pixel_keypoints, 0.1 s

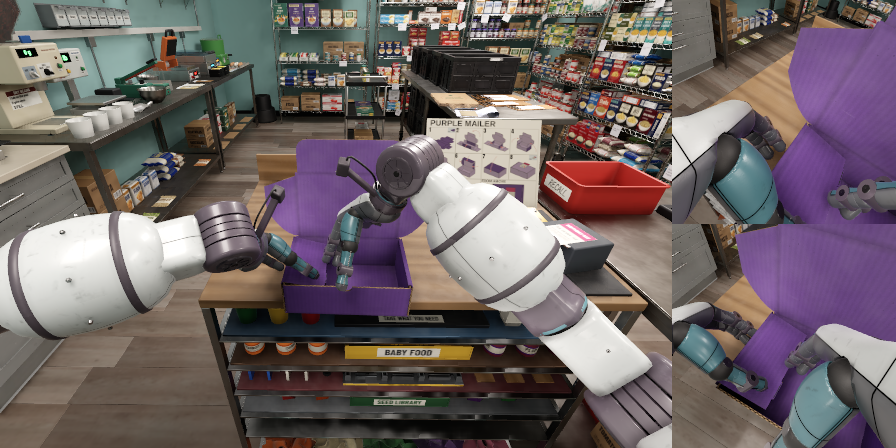R 1 86 647, -34 93 14, -16 -20 97, 119, tips 21 -14 152, 30 130 154, 6 131 154. L -89 88 707, 61 48 64, 65 16 -74, 94, tips 22 0 153, 29 -114 154, 5 -114 154. Base. Head 0 31. Camera 514, 0 -85 -52

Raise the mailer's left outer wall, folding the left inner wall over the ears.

R521478500t500500501i500500500m500500500 L415524500474571496443551503t499501500i500500500m500500500 B500500500
